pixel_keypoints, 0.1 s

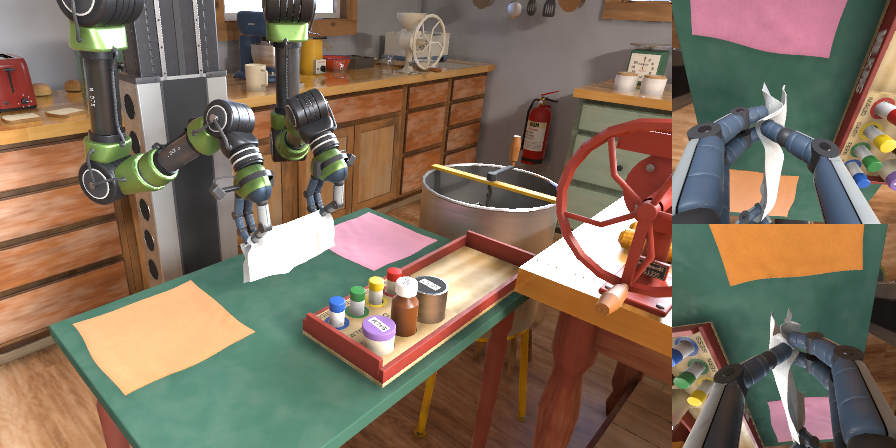R -162 28 1007, -2 91 41, -66 -32 68, 0, tips 0 0 140, 12 12 145, -12 11 145. L -18 -18 1118, -3 91 41, 72 30 -63, 0, tips 0 -15 135, 12 -25 145, -12 -24 146. Base. Camera 582, 2 -91 -41

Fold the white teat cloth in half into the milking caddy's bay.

R417434498422521498417516498t500514492i500486494m500485493 L493408498495487498489483498t500495497i500513496m500514495 B500500500
